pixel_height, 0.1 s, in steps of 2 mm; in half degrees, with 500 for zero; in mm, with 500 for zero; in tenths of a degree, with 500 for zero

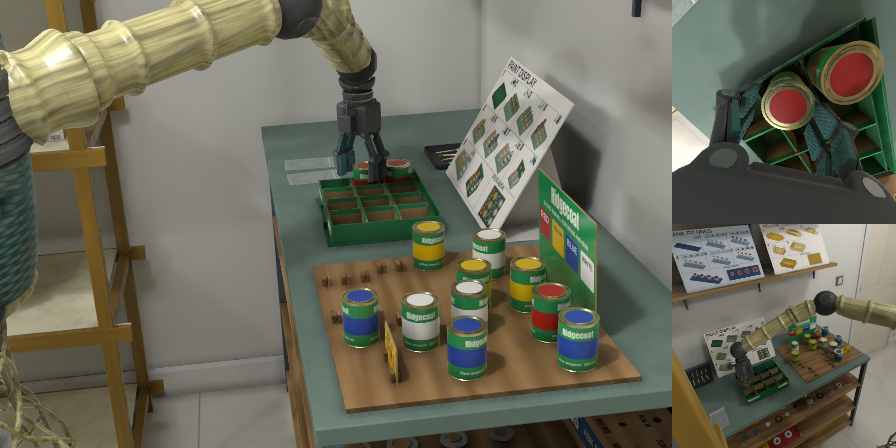R 22 646 1910, 1 100 0, 77 -1 -63, 71. Base. Camera 1574, -2 37 93, 100 5 0

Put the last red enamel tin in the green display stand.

R361164469 B500500500
